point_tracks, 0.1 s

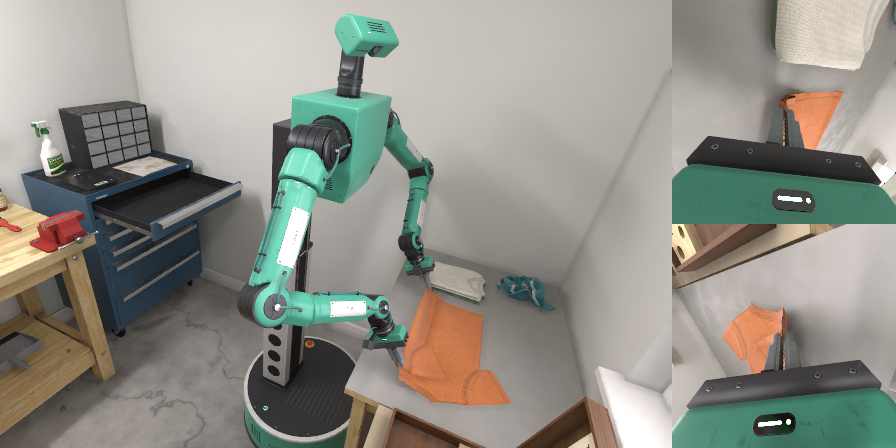R 199 429 1104, 41 88 22, -82 25 52, 4. L 381 257 1472, 42 88 22, 82 -26 -52, 4. Base. Camera 1740, 10 -88 -47
0: (384.1, 329.6, 1.077)
1: (402.4, 360.8, 1.098)
2: (395.4, 361.2, 1.110)
10: (416.4, 260.1, 1.446)
11: (429.7, 284.5, 1.466)
12: (424.3, 285.4, 1.478)
base: (0.000, 0.000, 0.000)

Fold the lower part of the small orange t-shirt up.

0: (377.6, 330.9, 1.090)
1: (395.7, 361.7, 1.111)
2: (390.0, 362.1, 1.121)
10: (411.3, 261.6, 1.458)
11: (424.5, 285.8, 1.478)
12: (420.0, 286.6, 1.489)
